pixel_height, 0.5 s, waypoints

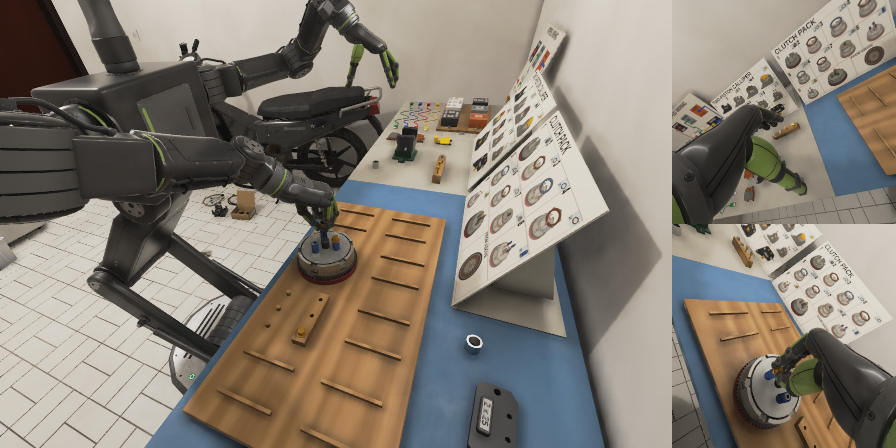R -58 396 529, 12 99 2, 96 -12 24, 0, tips 14 38 123, 27 52 126, 5 53 127, -10 43 56, -22 41 51. L 79 188 864, 0 100 0, -97 0 24, 96, tips 15 12 123, 21 -106 124, 4 -106 125, -13 -107 122, -28 -104 102. Base. Camera 505, -4 60 80, 100 7 0

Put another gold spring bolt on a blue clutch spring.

R320223108503599507500t503514495i494489496m500489494r500500501l500500500 L370082317500500500500 B500500500
